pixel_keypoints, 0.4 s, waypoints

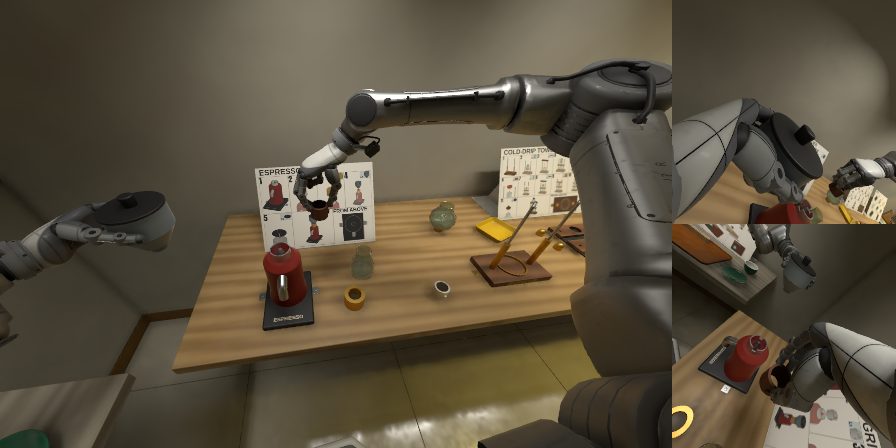R -43 -52 563, -1 77 63, -99 6 -8, 35, tips 14 23 134, 27 75 135, 6 74 135, -11 47 60. L -383 -12 442, 92 -11 37, 36 59 -72, 98, tips 9 6 133, 26 -109 135, 7 -107 135, -11 -107 132. Base. Head -13 39. Camera 610, 0 -77 -63

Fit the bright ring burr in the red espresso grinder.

R521370567525440551510438565t501527493i497485496m500487495r500499500 L223500499299514513312470488t497456500i498520503m499518499r501506501 B500500500
